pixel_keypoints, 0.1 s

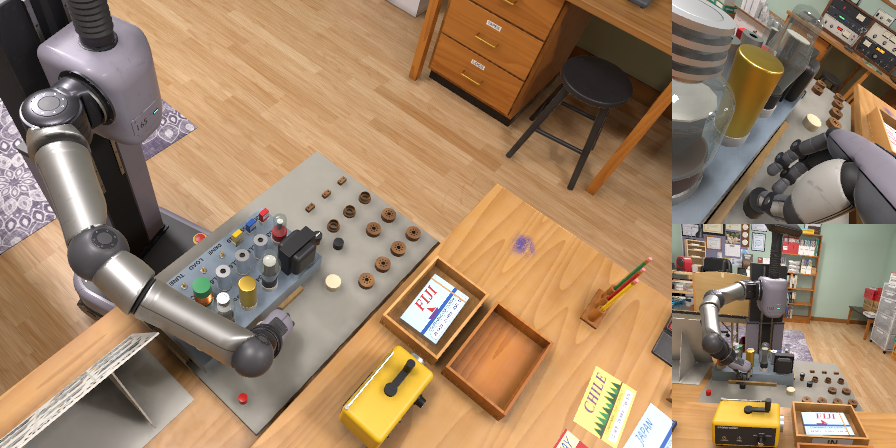R -140 211 1086, -33 35 88, 65 -59 48, 10, tips 13 25 104, 20 52 106, 5 43 105, -8 34 55. Base. Camera 1089, 11 -56 -82

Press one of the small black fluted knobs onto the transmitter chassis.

R444637500425660501434649498t500504500i500494500m500499500r500500500 B500500500
